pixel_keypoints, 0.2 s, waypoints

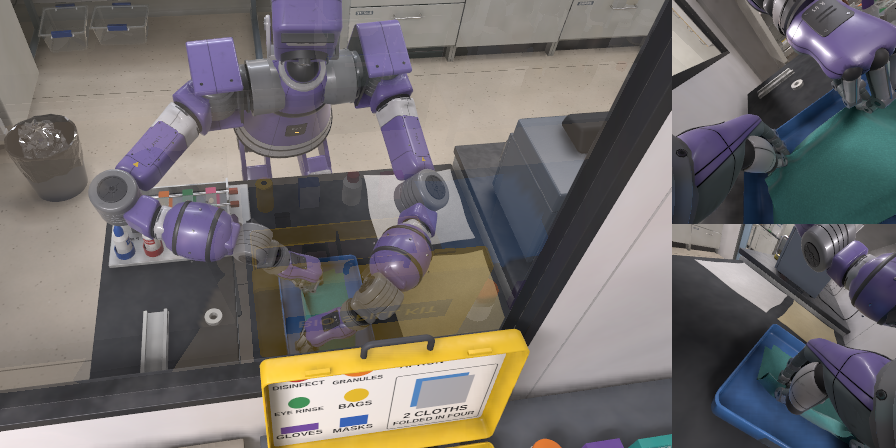R -74 145 1365, -4 64 77, 99 -9 13, 0, tips 18 45 121, 22 58 126, 7 50 123, -10 44 56. L -31 261 1273, -5 65 76, 99 -9 14, 0, tips 15 -60 120, 21 -71 125, 4 -71 124, -13 -69 121. Base. Camera 1169, 5 -64 -76

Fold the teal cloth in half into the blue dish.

R467546500456594499478590502t496479503i502512500m499521503r500497510 L487635500495678501474681499t501534504i500502500m500502501r500499500 B499500500
